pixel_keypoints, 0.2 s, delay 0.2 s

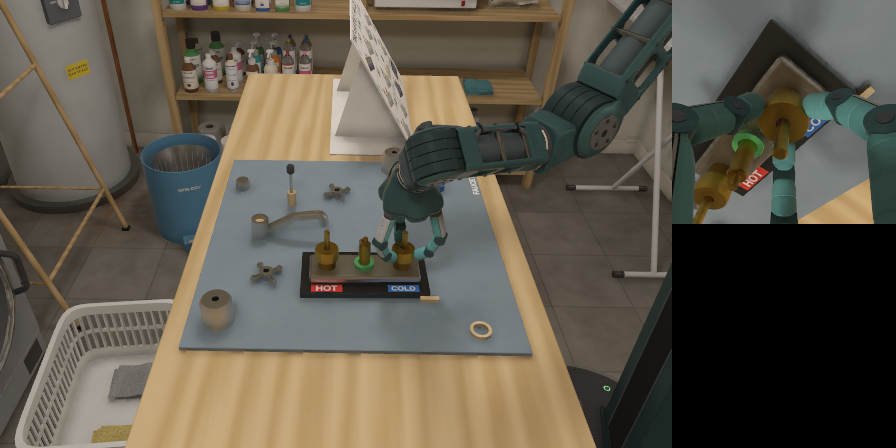R 110 38 967, -2 74 67, 15 67 -73, 33, tips 0 -25 151, 21 12 151, -22 13 151. Base. Camera 680, 1 -80 -60

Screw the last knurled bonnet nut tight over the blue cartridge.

R574447500564521495568546506t500507497i489494495m511494495 B500500500
